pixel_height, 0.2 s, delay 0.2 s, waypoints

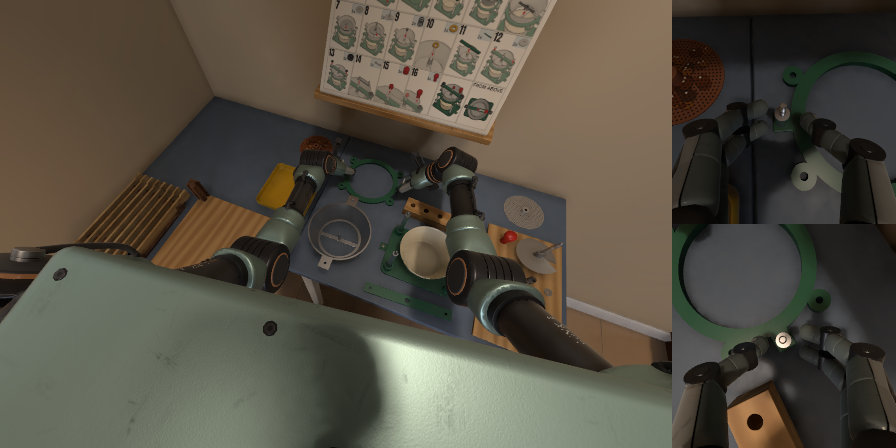R 229 705 505, -30 88 37, 77 0 63, 30, tips 0 -24 146, 12 23 146, -12 23 146. L 22 705 583, 32 75 58, 88 0 -48, 31, tips 0 25 145, 12 -24 147, -12 -23 147. Base. Head 13 63. Camera 746, 0 89 45, 100 0 0

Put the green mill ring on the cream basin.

R402184035500500500478t500513500i500491500m500489500 L342166037500500500480t500490500i500511500m500513500 B500500500
